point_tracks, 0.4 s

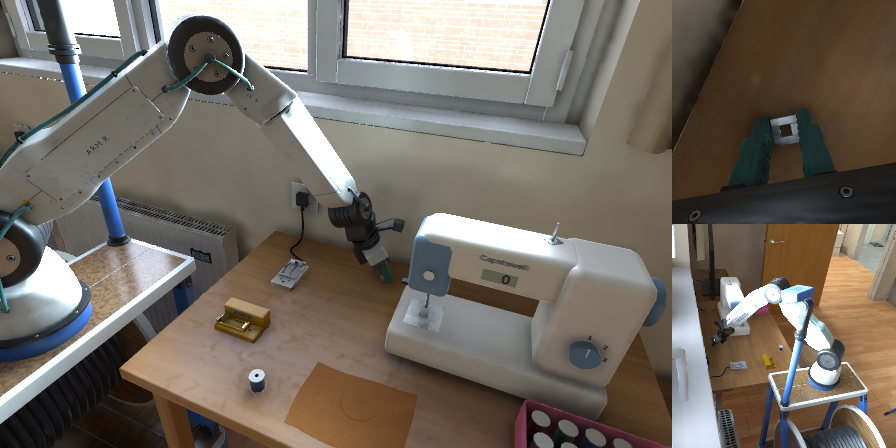R 131 129 996, 44 72 54, 24 48 -84, 23. Camera 611, 4 -87 -49
0: (367.2, 240.6, 0.932)
1: (382.8, 268.0, 1.014)
2: (388.6, 277.8, 0.978)

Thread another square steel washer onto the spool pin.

0: (368.7, 233.9, 0.923)
1: (385.8, 264.7, 0.995)
2: (388.6, 269.2, 0.978)
